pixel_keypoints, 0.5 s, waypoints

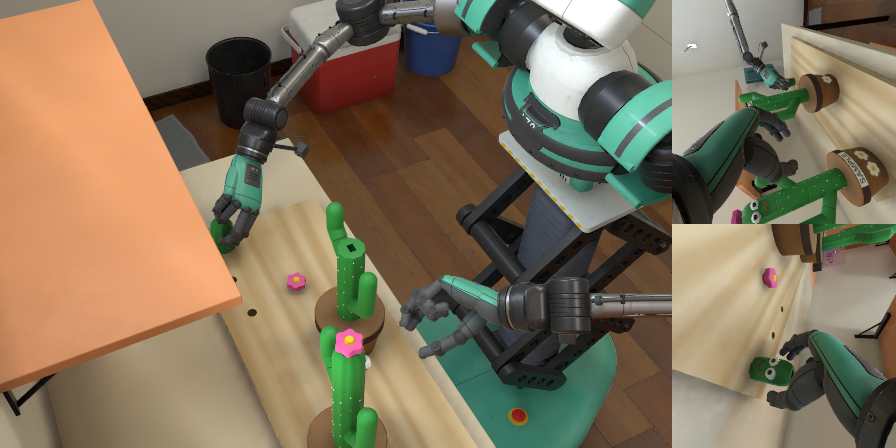R -209 4 1469, -62 65 44, 27 71 -65, 60, tips 15 9 124, 24 85 126, 6 84 125, -9 40 66, -21 39 60. L 119 159 1129, -78 60 19, 36 67 -65, 38, tips 15 -20 125, 24 -73 125, 6 -73 125, -10 -40 66, -21 -39 59. Base. Camera 1152, 0 -68 -73

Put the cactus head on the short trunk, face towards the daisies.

R423439501385489495389519507t502516500i497488500m498488500r500500500l499500500 L649591500591690499572640501t500500500i500500500m500500500r500500500l499500500 B500500500
